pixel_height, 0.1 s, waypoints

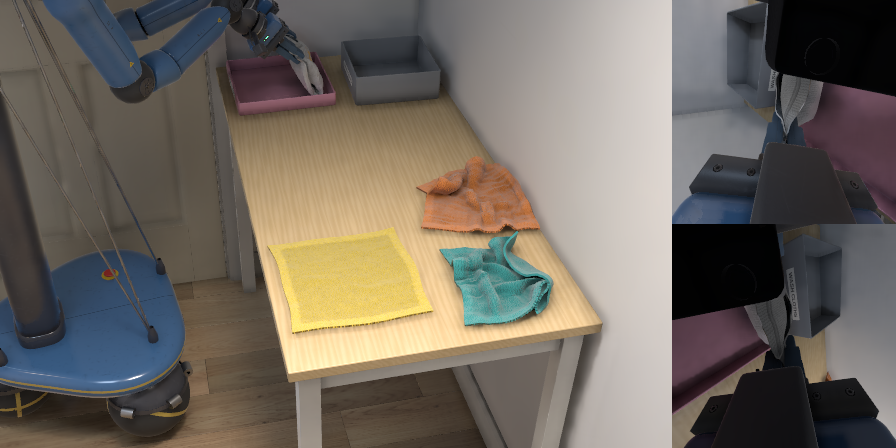R -101 966 2005, 71 67 24, 66 -74 14, 8. L -124 967 2112, 75 66 7, -65 75 -14, 9. Base. Camera 1093, 0 60 80, 100 0 0

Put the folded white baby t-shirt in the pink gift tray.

R291061111500498498499 L283043111500498499499 B500500500
